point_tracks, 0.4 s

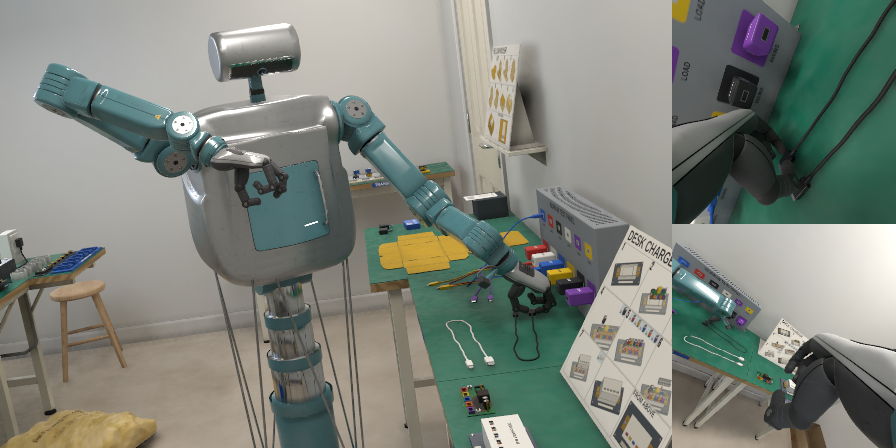R -134 -41 1579, 39 92 10, 86 -32 -39, 18, tips 17 24 106, 17 70 108, 7 44 74. L 451 204 1811, 14 83 54, -98 3 21, 5, tips 17 -32 107, 18 -59 108, 6 -43 74. Base. Camera 1424, -15 -97 -20
0: (244.1, 146.8, 1.567)
1: (260.2, 205.6, 1.586)
2: (275.9, 199.4, 1.572)
3: (0.017, 0.024, 0.106)
4: (0.017, 0.070, 0.108)
5: (0.007, 0.044, 0.074)
10: (531.4, 270.1, 1.747)
11: (526.4, 312.1, 1.814)
12: (537.4, 312.0, 1.808)
13: (0.017, -0.032, 0.107)
14: (0.018, -0.059, 0.108)
15: (0.006, -0.043, 0.074)
base: (0.000, 0.000, 0.000)

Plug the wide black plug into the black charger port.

0: (244.0, 146.8, 1.567)
1: (260.0, 205.7, 1.586)
2: (275.9, 199.4, 1.571)
3: (0.016, 0.024, 0.106)
10: (528.5, 263.3, 1.751)
11: (526.2, 305.4, 1.817)
12: (535.1, 305.5, 1.811)
13: (0.018, -0.038, 0.104)
14: (0.020, -0.054, 0.105)
15: (0.006, -0.043, 0.069)
